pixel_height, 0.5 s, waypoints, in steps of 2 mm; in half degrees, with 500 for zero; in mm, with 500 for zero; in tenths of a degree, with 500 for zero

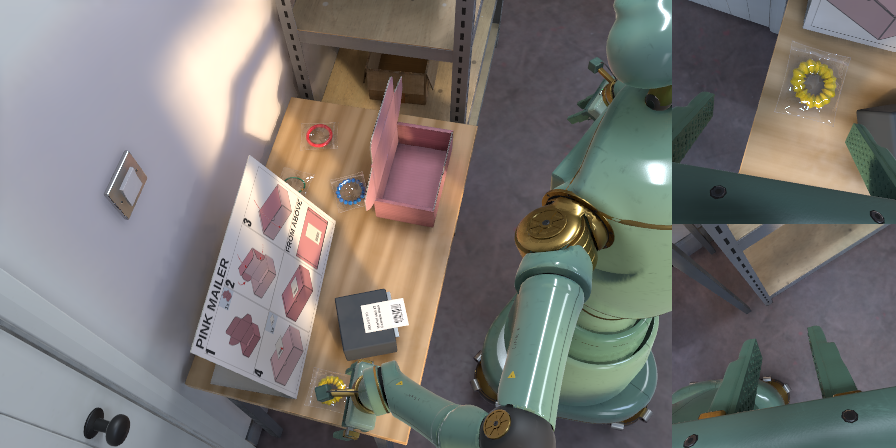R 423 1385 979, -41 85 33, 58 -3 81, 40. L -135 1290 278, -41 91 9, 20 0 98, 110. Base. Camera 2153, -11 88 45, 99 12 0

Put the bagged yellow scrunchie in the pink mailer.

R577110384501501500500 L345402432500500500500 B518499477
